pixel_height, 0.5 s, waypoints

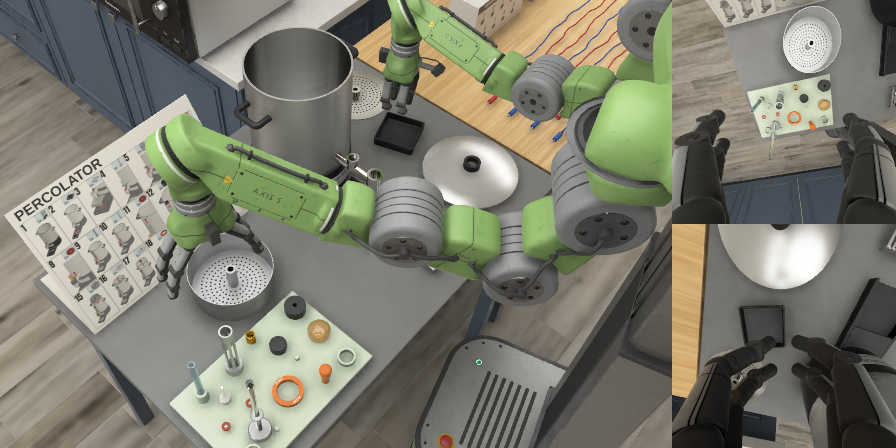R 151 1096 1145, 0 100 0, -39 0 -92, 17, tips 18 -16 146, 18 16 146, -18 16 146, -18 -16 146. L -187 905 592, 0 100 0, 83 0 56, 126, tips 18 74 147, 18 -74 147, -18 -74 147, -18 74 147. Base. Camera 1256, 1 81 59, 100 -1 0

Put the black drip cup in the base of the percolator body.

R391143022500500500501t500500500i500500500m500500500r500500500 L209260350 B500500500
